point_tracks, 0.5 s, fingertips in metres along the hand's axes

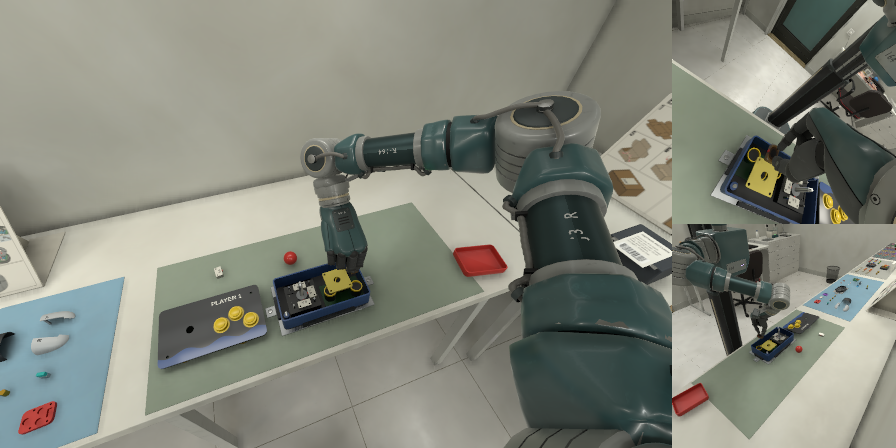R 30 82 598, 0 70 71, 33 67 -66, 3, tips 15 32 124, 16 57 125, 6 44 67, -10 41 61, -21 40 55. Base. Head -20 46. Camera 608, 0 -69 -72
0: (351.8, 221.9, 0.513)
1: (347.5, 258.6, 0.606)
2: (351.6, 267.1, 0.591)
3 thumb: (0.015, 0.032, 0.124)
4 index: (0.016, 0.057, 0.125)
5 middle: (0.006, 0.044, 0.067)
6 ring: (-0.010, 0.041, 0.061)
7 little: (-0.021, 0.040, 0.055)
base: (0.000, 0.000, 0.000)
head: (-0.351, 0.799)

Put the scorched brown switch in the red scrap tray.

0: (404.8, 214.8, 0.536)
1: (393.4, 251.7, 0.628)
2: (397.8, 258.7, 0.614)
3 thumb: (0.016, 0.037, 0.123)
4 index: (0.016, 0.052, 0.124)
5 middle: (0.006, 0.044, 0.068)
